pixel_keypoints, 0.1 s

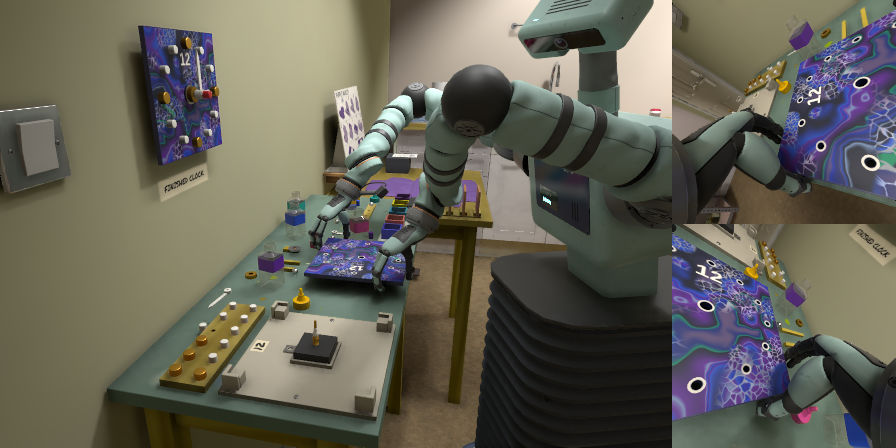R -8 43 1080, 1 94 34, -85 18 -49, 62, tips 13 2 105, 18 77 105, 3 76 105. L 114 110 891, 1 94 34, 85 -18 49, 62, tips 13 -2 105, 18 -77 106, 3 -76 105. Base. Camera 430, -1 -94 -34

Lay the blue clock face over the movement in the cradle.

R497454495513521497481533493t500500500i500500500m500500500 L557494506572572507537587504t500500500i500500500m500500500 B500500500
